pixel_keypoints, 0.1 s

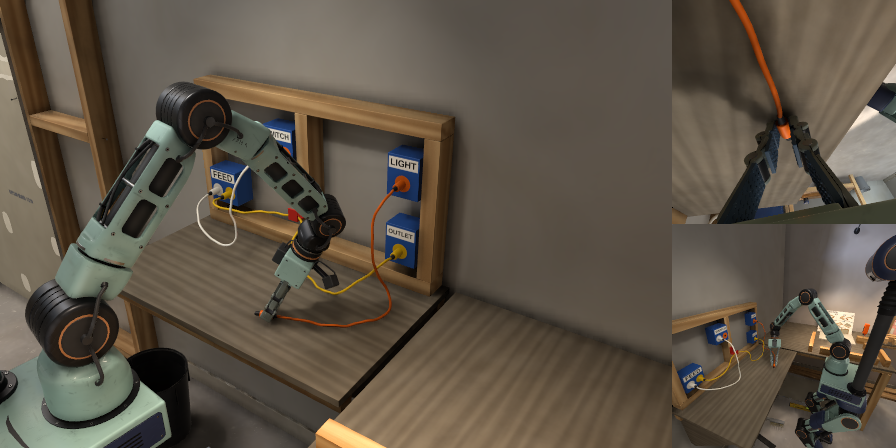R -144 189 1283, -44 73 52, -27 44 -86, 16. Camera 776, -1 -89 -45

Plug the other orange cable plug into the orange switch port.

R455557488435609486431617497
